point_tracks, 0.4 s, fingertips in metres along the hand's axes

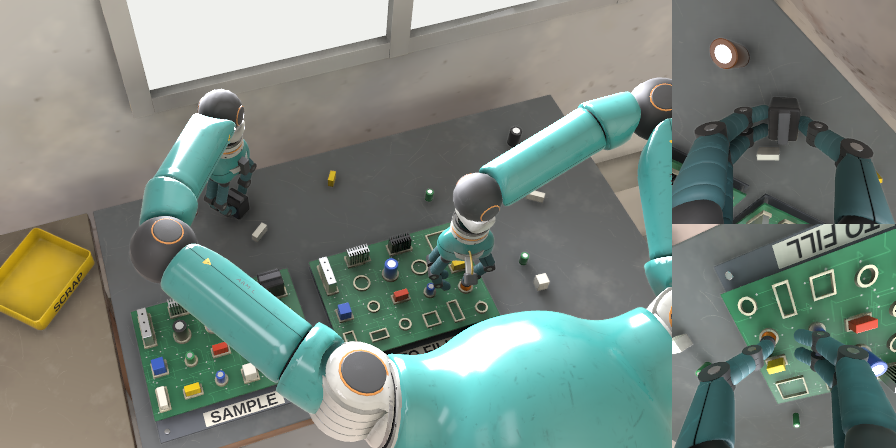R 207 92 1428, -1 56 83, -100 4 -4, 22, tips 0 -20 145, 12 19 147, -12 19 147. L -188 -49 1545, -1 57 82, 56 -68 47, 28, tips 0 22 145, 12 -23 146, -12 -23 146. Base. Camera 1289, 1 -56 -83
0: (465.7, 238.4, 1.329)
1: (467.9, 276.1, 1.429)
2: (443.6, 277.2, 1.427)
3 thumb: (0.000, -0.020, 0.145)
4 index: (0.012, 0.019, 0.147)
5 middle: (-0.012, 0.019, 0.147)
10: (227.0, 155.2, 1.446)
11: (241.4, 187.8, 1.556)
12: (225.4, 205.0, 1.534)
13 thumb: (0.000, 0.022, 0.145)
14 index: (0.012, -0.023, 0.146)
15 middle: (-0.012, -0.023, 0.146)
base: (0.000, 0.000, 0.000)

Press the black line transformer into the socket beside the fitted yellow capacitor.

0: (464.6, 243.8, 1.342)
1: (466.8, 280.8, 1.442)
2: (442.6, 281.9, 1.441)
10: (226.9, 155.1, 1.446)
11: (238.9, 190.3, 1.552)
12: (227.8, 202.2, 1.537)
13 thumb: (0.000, 0.003, 0.138)
14 index: (0.012, -0.007, 0.141)
15 middle: (-0.012, -0.009, 0.142)
